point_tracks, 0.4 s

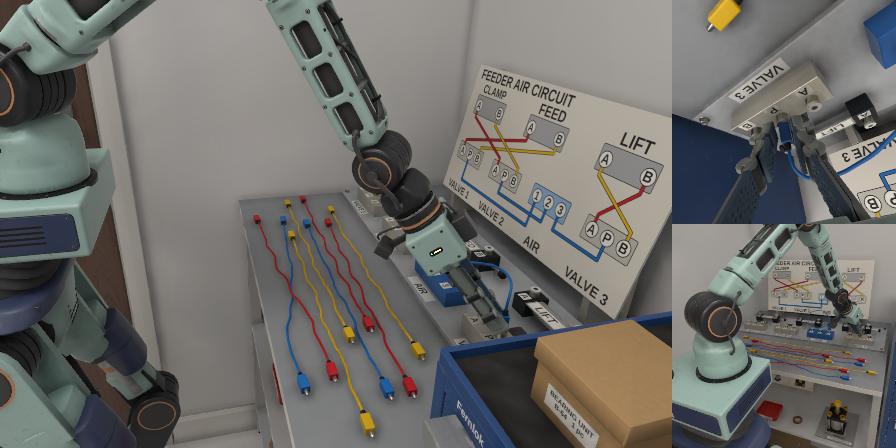R 228 132 737, 60 76 25, 17 -42 89, 20. Base. Camera 504, 2 -90 -43
0: (447.4, 251.9, 0.707)
1: (493.6, 322.0, 0.719)
2: (490.6, 306.0, 0.755)
base: (0.000, 0.000, 0.000)

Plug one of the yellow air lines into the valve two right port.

0: (431.7, 216.5, 0.686)
1: (475.0, 290.6, 0.703)
2: (471.9, 275.6, 0.739)
